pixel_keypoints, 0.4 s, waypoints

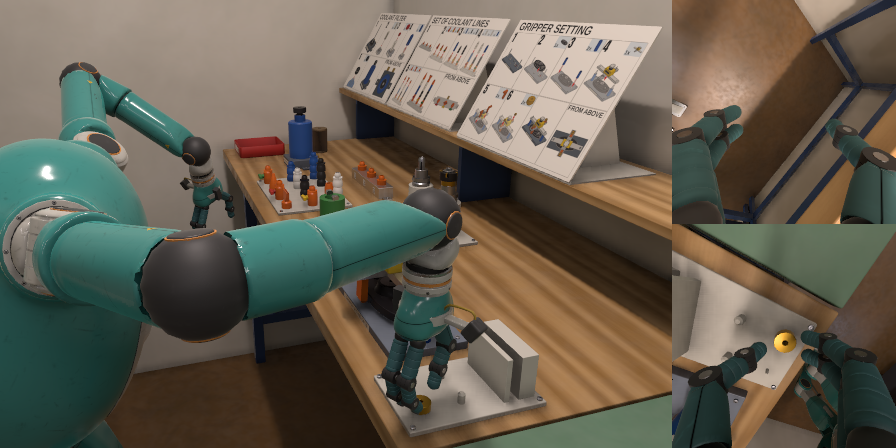R 111 213 780, 1 94 35, -68 27 -68, 38, tips 0 -28 145, 12 26 147, -12 27 146. L -316 3 1605, 10 76 65, 53 -59 61, 94, tips 0 56 146, 12 -54 147, -12 -55 147. Base. Camera 1417, -1 -94 -35

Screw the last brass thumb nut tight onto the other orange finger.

R588640507594749501574773513t500506500i500491500m500493500 L371447500396481501366521498t500500500i500500500m500499500 B500500500
